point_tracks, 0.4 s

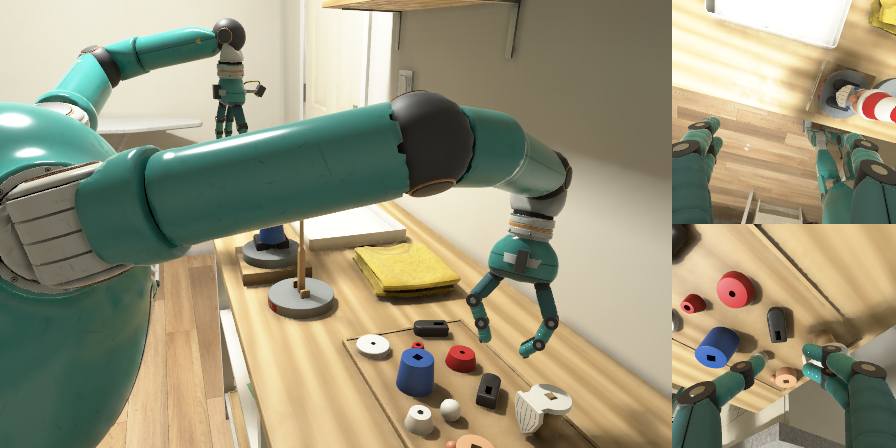R 241 162 693, -17 98 11, 89 20 -42, 38, tips 0 -28 144, 12 27 146, -12 27 146. L -240 -191 1152, -3 93 36, 52 32 -80, 126, tips 0 75 145, 12 -74 147, -12 -74 147. Base. Camera 499, 3 -93 -35
0: (523.3, 255.3, 0.680)
1: (484.5, 331.9, 0.705)
2: (527.1, 344.1, 0.681)
3: (0.000, -0.028, 0.144)
4: (0.012, 0.027, 0.146)
5: (-0.012, 0.027, 0.146)
10: (230.5, 88.9, 1.109)
11: (244.5, 147.6, 1.094)
12: (222.7, 136.0, 1.210)
13: (0.000, 0.075, 0.145)
14: (0.012, -0.074, 0.147)
15: (-0.012, -0.074, 0.147)
base: (0.000, 0.000, 0.000)

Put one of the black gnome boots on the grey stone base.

0: (517.5, 269.8, 0.690)
1: (478.8, 344.9, 0.715)
2: (522.6, 357.7, 0.690)
3: (0.000, -0.029, 0.145)
4: (0.012, 0.028, 0.147)
5: (-0.012, 0.028, 0.147)
10: (230.6, 88.8, 1.109)
11: (244.6, 147.6, 1.094)
12: (222.7, 136.0, 1.210)
